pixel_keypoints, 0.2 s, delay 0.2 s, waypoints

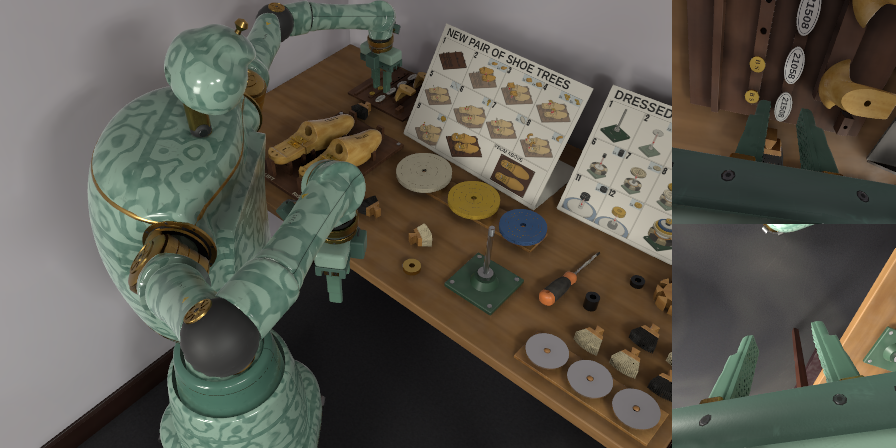R 6 94 1127, 5 70 71, 20 -70 68, 53. L 127 -386 1896, 7 71 71, 71 46 -53, 27. Base. Camera 1982, -6 -71 -71

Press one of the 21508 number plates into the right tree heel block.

R499508501498609501507559500 L542249508550311507537301508 B500500500
